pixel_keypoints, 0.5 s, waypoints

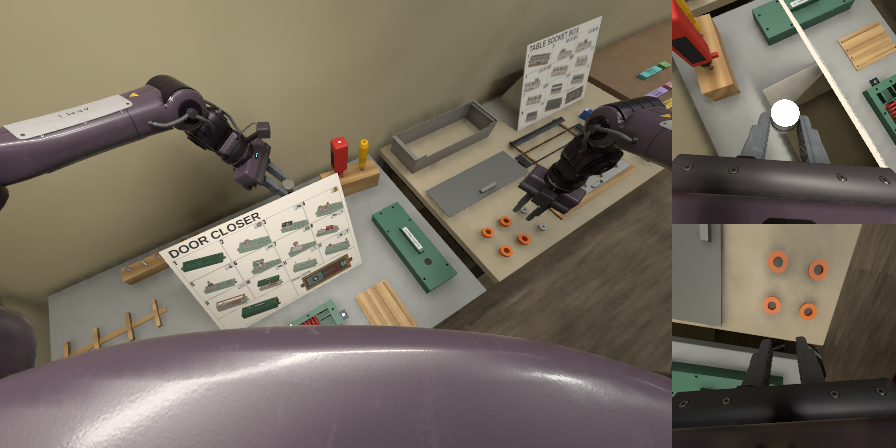R 490 -32 696, 0 49 87, 71 62 -34, 26. L -132 -96 668, 56 43 71, -5 87 -49, 30. Base. Head 0 60. Camera 768, 0 -49 -87

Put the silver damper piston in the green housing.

R719437501678472501695488500 L402362339437433373441424353 B500501499 E500500
